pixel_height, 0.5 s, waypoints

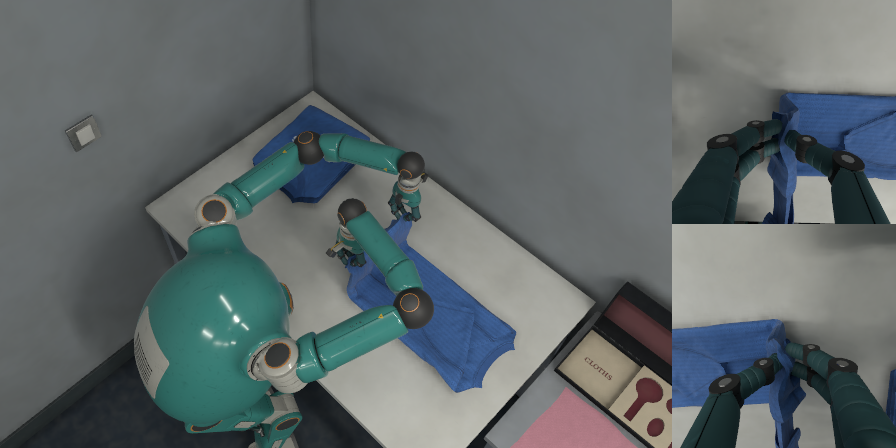R 36 1614 959, 0 100 0, -69 0 72, 2, tips 0 -7 145, 12 10 147, -12 13 145. L 193 1615 1110, 0 100 0, 69 0 -72, 0, tips 0 8 142, 12 -9 145, -12 -9 145. Base. Camera 1801, 0 83 56, 100 0 0

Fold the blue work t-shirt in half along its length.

R359261219499499501499t500528481i500475487m500480490 L413215218500499500499t500478487i500519490m500519491 B500500500
